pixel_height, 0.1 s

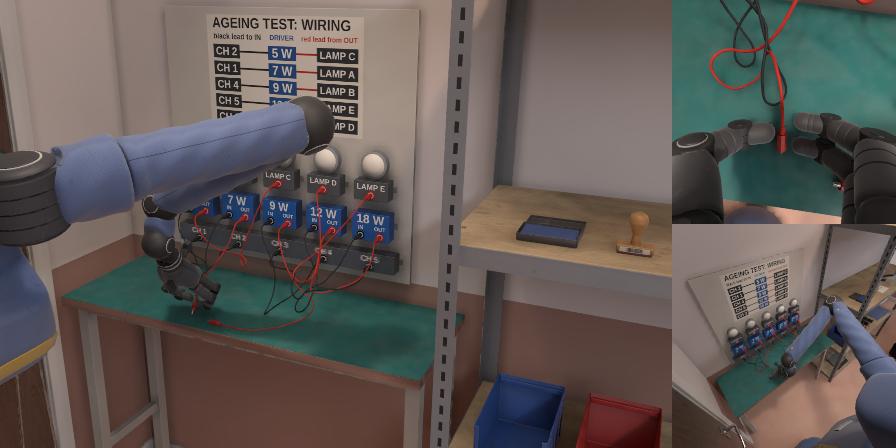R -365 789 1722, 20 81 55, 94 0 -34, 19, tips 0 -22 158, 15 20 160, -15 20 160. Base. Camera 817, 0 32 95, 100 0 0

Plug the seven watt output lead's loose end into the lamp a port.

R196301023500500500501t500500500i500500500m500500500 B500500500
